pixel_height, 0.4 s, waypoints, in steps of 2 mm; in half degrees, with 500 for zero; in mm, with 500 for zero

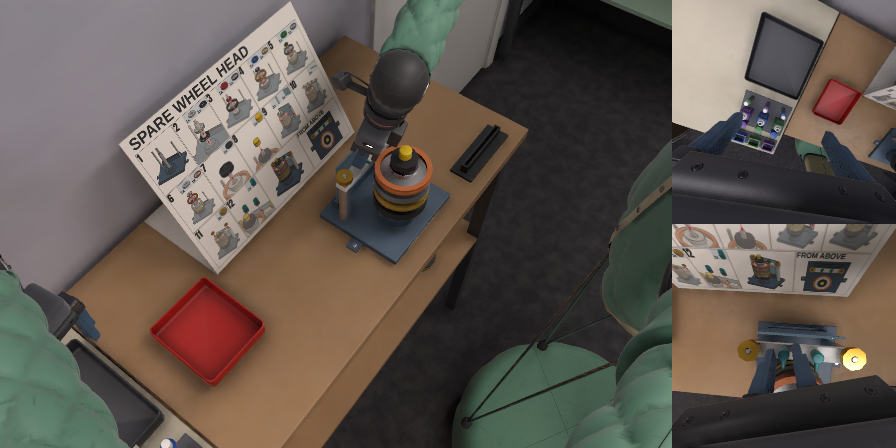R 36 893 710, -24 97 9, 35 0 94, 23. L -332 718 253, 0 100 0, 47 0 88, 110. Camera 1903, -1 84 54, 100 1 0

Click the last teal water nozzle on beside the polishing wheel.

R371141527500500500510 L054373592500500500500
